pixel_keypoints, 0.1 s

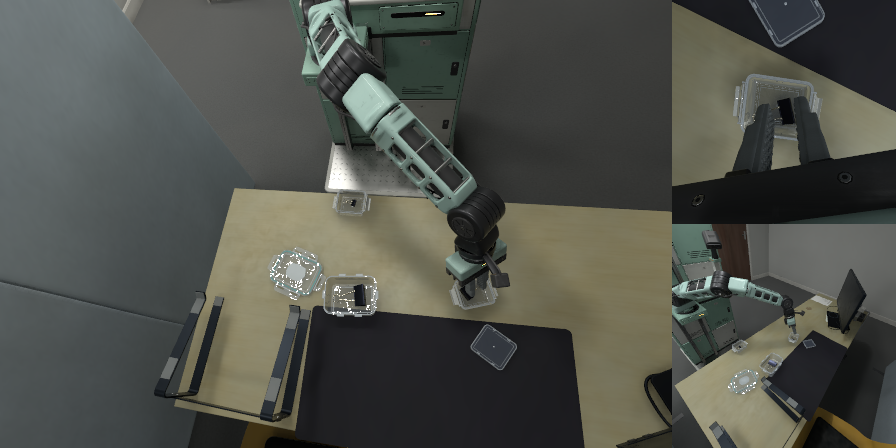R 302 135 782, 27 68 68, -86 49 -15, 19. Camera 908, -17 -38 -91

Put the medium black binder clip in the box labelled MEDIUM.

R635517466650559474621588466
